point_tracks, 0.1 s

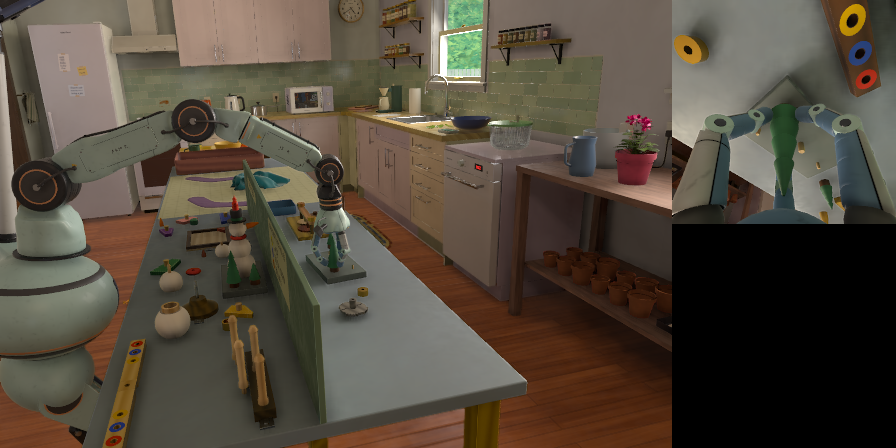R -5 98 1370, 6 95 32, -62 -22 76, 30, tips 0 -23 146, 21 11 146, -20 11 146. Base. Camera 554, -5 -95 -30
0: (330.6, 217.1, 1.332)
1: (339.0, 261.4, 1.351)
2: (327.7, 256.4, 1.389)
3: (0.000, -0.023, 0.146)
4: (0.021, 0.011, 0.146)
5: (-0.020, 0.011, 0.146)
base: (0.000, 0.000, 0.000)

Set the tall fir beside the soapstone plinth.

0: (330.7, 218.9, 1.333)
1: (337.3, 262.3, 1.358)
2: (329.5, 258.8, 1.385)
3: (0.000, -0.016, 0.143)
4: (0.013, 0.005, 0.142)
5: (-0.013, 0.007, 0.143)
